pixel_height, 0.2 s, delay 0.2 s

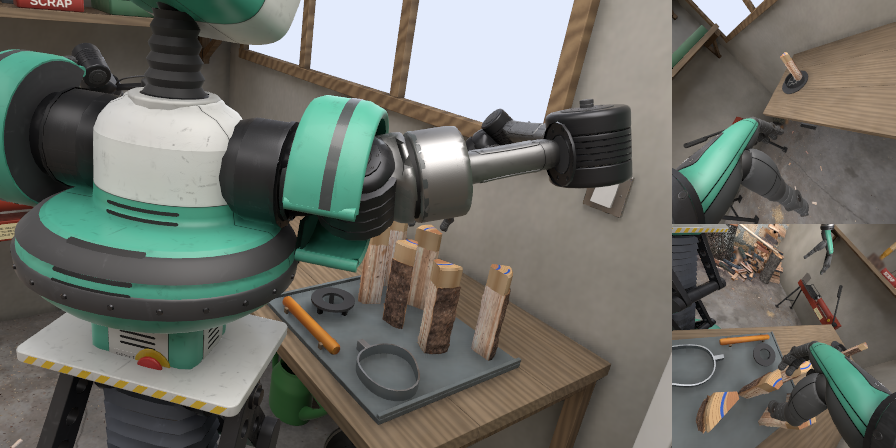R 223 383 989, 1 100 0, -96 1 27, 47, tips 15 16 124, 24 78 125, 6 78 125, -10 40 66, -21 39 60. L -393 348 1103, 0 100 0, -13 0 -99, 96, tips 15 12 123, 21 -106 124, 4 -106 125, -13 -107 122, -28 -104 102. Base. Camera 643, 4 38 92, 99 -11 0

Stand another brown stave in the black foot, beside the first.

R438233252498415499503t500499500i500500501m500501500r500500500l500500500 L131156294 B500500500
